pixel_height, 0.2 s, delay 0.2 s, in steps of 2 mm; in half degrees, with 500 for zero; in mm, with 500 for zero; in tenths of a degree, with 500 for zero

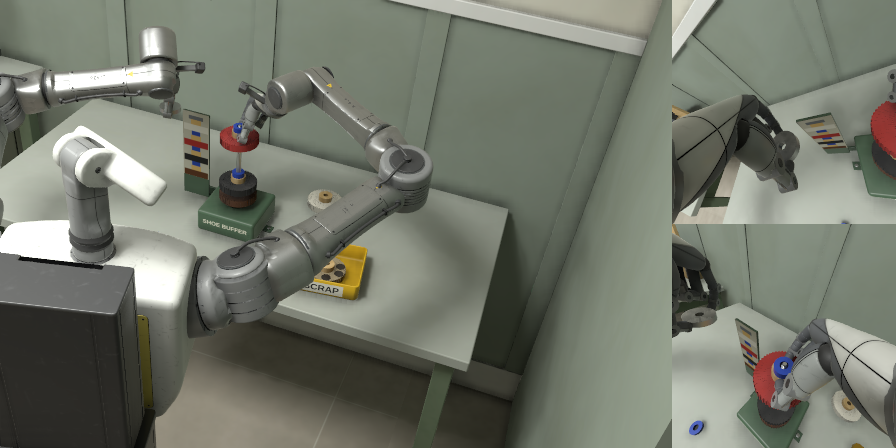R -129 932 1545, -45 89 -1, -2 0 100, 16, tips 16 27 122, 18 71 123, 7 48 68, -11 47 60. L -295 900 1571, 0 100 0, 14 0 -99, 26, tips 15 -20 122, 17 -77 124, 7 -49 68, -11 -47 60. Base. Camera 1929, 6 60 79, 99 -10 0

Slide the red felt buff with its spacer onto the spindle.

R237155467500500500485t500514496i502486494m500500500r500500500 L169109515500500500485t503489498i502512496m500500500r500500500 B500500500
